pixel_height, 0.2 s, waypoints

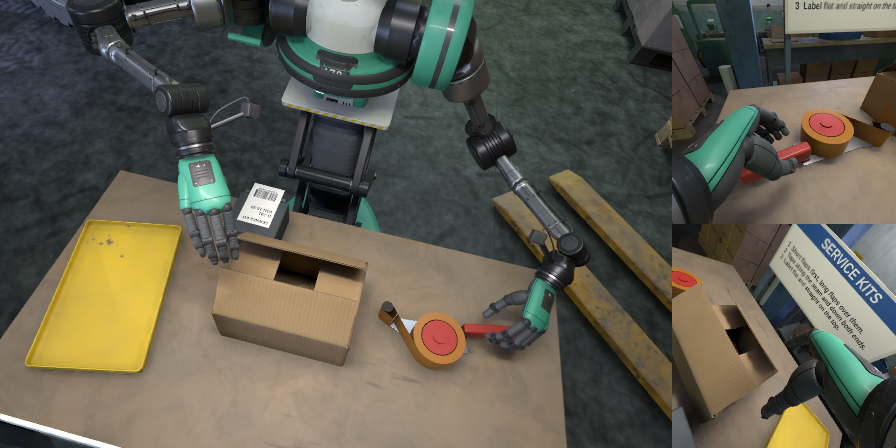R -143 624 400, 6 98 -17, 34 -18 -92, 96, tips 15 -12 123, 21 106 124, 4 106 125, -13 107 122, -27 102 103. L 390 808 314, -62 78 -7, 11 17 98, 39, tips 15 -21 125, 21 -74 126, 4 -75 125, -12 -75 122, -28 -79 110. Base. Camera 875, 7 83 56, 100 -8 0

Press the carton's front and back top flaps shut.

R224229251t500500501i500499500m500499500r500499500 L482327046500500500497t501495499i499503500m500502500r500503500l500504500 B500500500
